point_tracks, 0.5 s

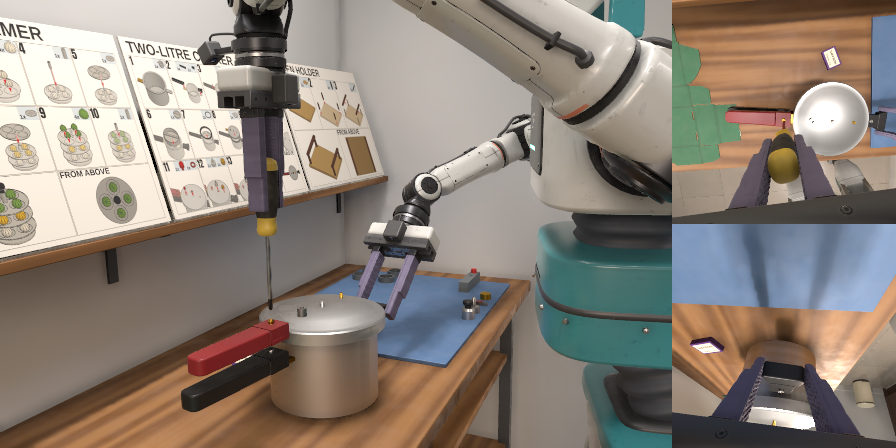R 67 146 1022, -38 80 -45, 82 7 -57, 53. L -91 -31 769, 3 99 16, 40 -16 90, 29. Base. Camera 412, -3 -99 -16
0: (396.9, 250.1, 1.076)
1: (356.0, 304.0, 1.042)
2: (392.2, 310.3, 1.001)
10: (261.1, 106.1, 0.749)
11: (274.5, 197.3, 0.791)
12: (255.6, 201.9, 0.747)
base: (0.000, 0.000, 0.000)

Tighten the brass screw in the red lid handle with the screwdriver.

0: (396.8, 250.0, 1.076)
1: (358.3, 304.4, 1.040)
2: (389.6, 309.8, 1.004)
10: (260.9, 105.7, 0.749)
11: (261.7, 198.5, 0.777)
12: (269.0, 199.8, 0.761)
